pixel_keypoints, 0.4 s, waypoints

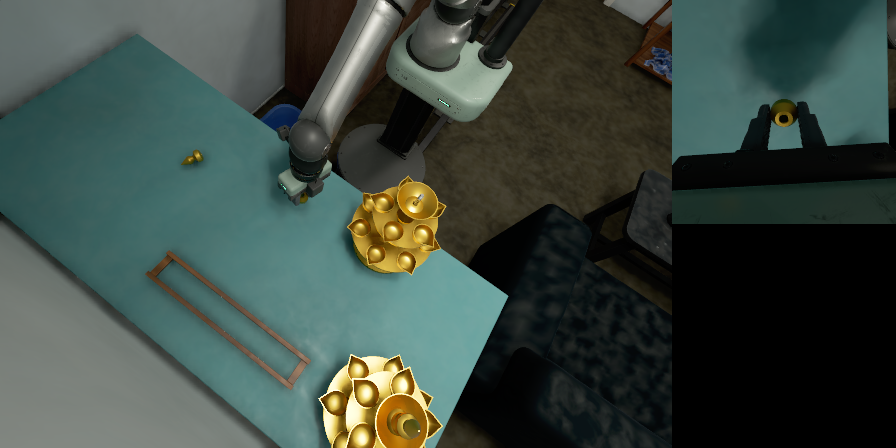R -81 -67 836, -15 38 91, 76 -55 36, 29. Camera 808, 15 -38 -91

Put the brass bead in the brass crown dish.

R499374312487431344494422334
